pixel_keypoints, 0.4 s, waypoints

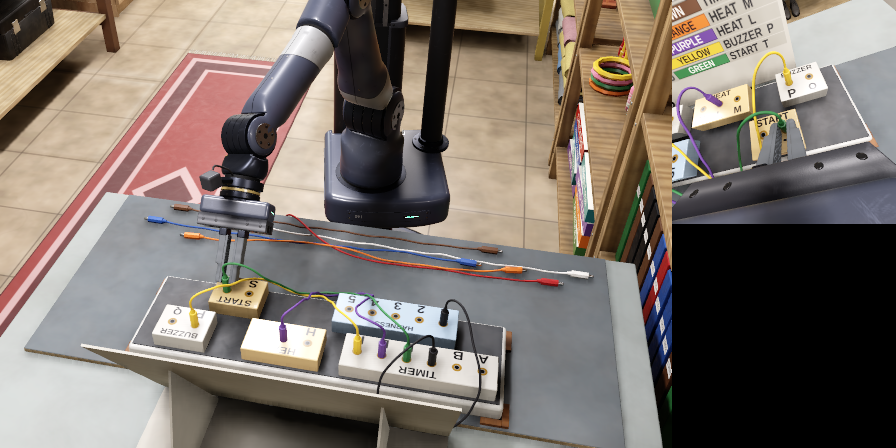R -170 81 1164, -14 99 -7, -98 -13 15, 11. Base. Camera 1022, 1 -77 -64

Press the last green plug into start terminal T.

R403461500404577499379571500
